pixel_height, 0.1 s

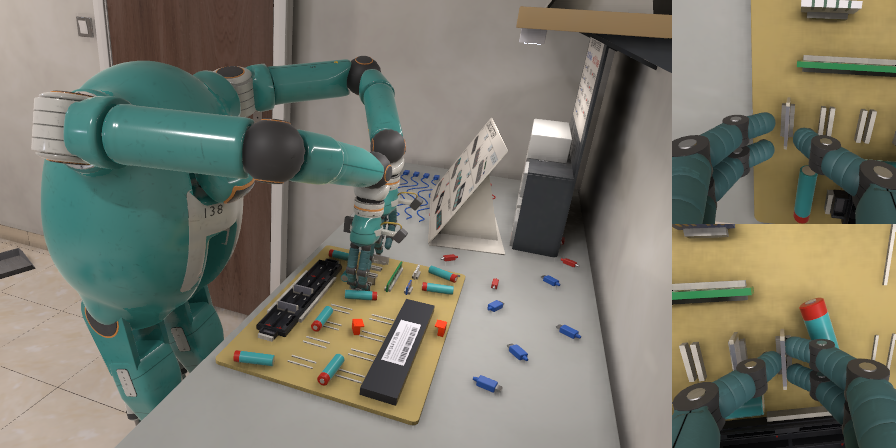R 83 520 950, -2 100 -7, -35 -8 -93, 1, tips 0 -10 146, 12 8 147, -12 9 147. L 133 497 1083, 4 100 7, -36 8 -93, 13, tips 0 16 145, 12 -15 146, -12 -15 146. Base. Camera 550, 2 38 92, 100 -6 0

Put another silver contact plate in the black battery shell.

R360280030500500500499t500501500i500499500m500499500 L380244054500500500499t500500500i500500500m500500500 B500500500
